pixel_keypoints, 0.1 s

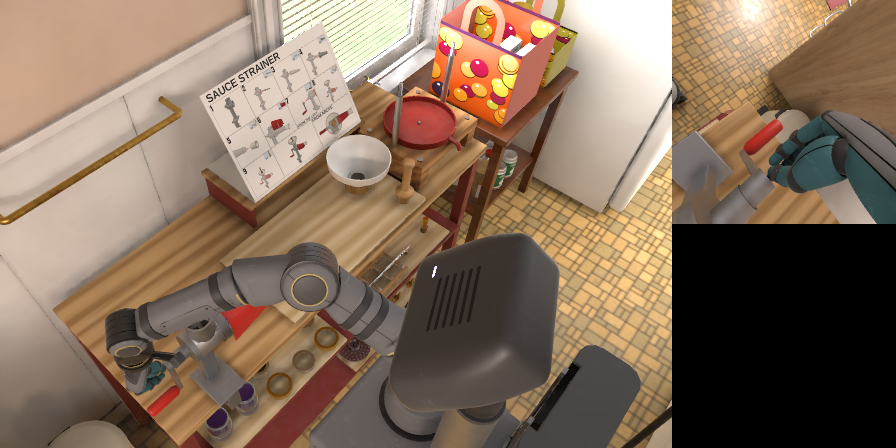R -340 287 1113, 24 9 97, -54 84 6, 0, tips 12 35 104, 17 46 105, 3 47 105. Base. Camera 1220, 1 -63 -78

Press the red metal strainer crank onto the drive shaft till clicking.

R288735502329710501322726502t501494501i500500500m500500500 B500500500
